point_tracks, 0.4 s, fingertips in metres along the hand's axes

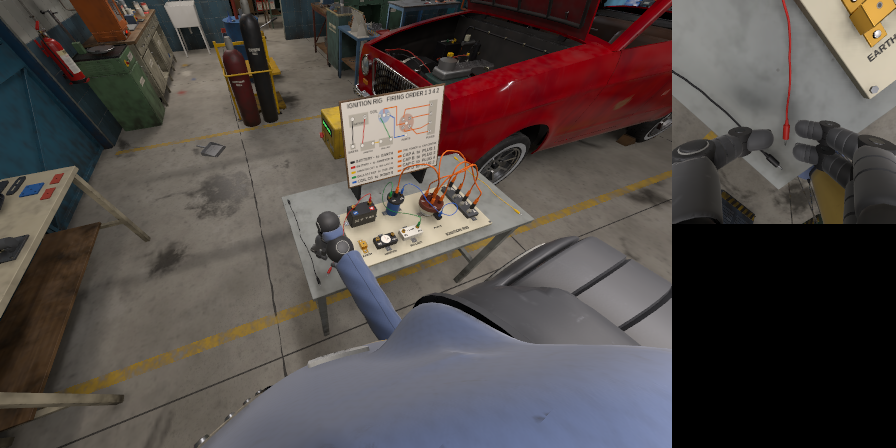R -25 155 944, 0 60 80, 91 33 -26, 23, tips 0 -24 159, 15 22 160, -15 22 160. Base. Camera 1722, 0 -61 -79
0: (328.2, 244.7, 0.848)
1: (324.4, 257.8, 0.950)
2: (333.6, 261.6, 0.939)
3 thumb: (0.000, -0.024, 0.159)
4 index: (0.015, 0.022, 0.160)
5 middle: (-0.015, 0.022, 0.160)
base: (0.000, 0.000, 0.000)

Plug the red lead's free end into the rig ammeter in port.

0: (328.2, 246.8, 0.857)
1: (324.5, 260.1, 0.957)
2: (333.6, 264.0, 0.945)
